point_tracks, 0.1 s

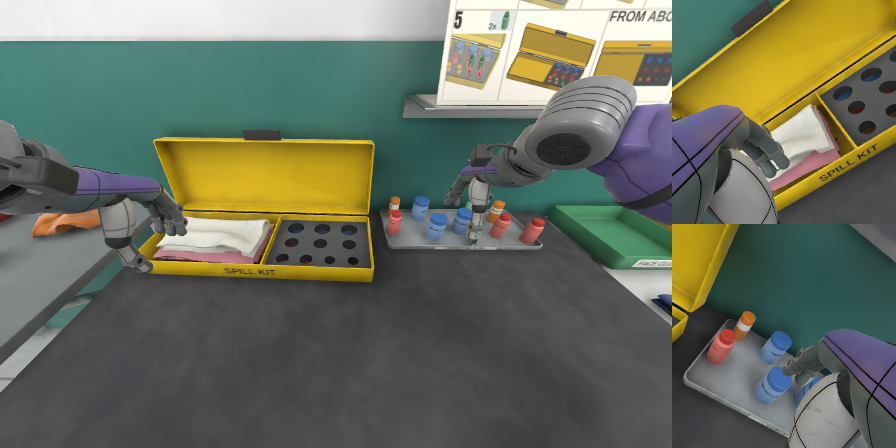R 246 -15 438, 0 79 62, 9 -61 78, 96, tips 15 -12 123, 24 106 124, 6 106 125, -10 40 66. L -253 30 325, 0 79 62, -1 62 -79, 60, tips 15 -9 124, 21 -84 125, 4 -84 125, -13 -85 121. Base. Head 0 38. Camera 416, 0 -79 -62
0: (486.6, 155.8, 0.364)
1: (472.3, 234.8, 0.393)
2: (451.6, 199.6, 0.484)
3: (0.015, -0.012, 0.123)
4: (0.024, 0.106, 0.124)
5: (0.006, 0.106, 0.125)
6: (-0.010, 0.040, 0.066)
10: (109.2, 165.8, 0.251)
11: (141.7, 264.8, 0.294)
12: (176.4, 226.6, 0.357)
13: (0.015, -0.009, 0.124)
14: (0.021, -0.084, 0.125)
15: (0.004, -0.084, 0.125)
16: (-0.013, -0.085, 0.121)
base: (0.000, 0.000, 0.000)
head: (-0.002, 0.663)

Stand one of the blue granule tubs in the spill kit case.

0: (486.4, 155.7, 0.364)
1: (472.2, 234.8, 0.392)
2: (451.5, 199.5, 0.483)
3: (0.016, -0.013, 0.123)
5: (0.005, 0.106, 0.125)
6: (-0.010, 0.040, 0.067)
10: (108.1, 165.9, 0.251)
11: (140.9, 265.2, 0.293)
12: (175.8, 226.6, 0.356)
15: (0.004, -0.085, 0.125)
base: (0.003, -0.013, 0.000)
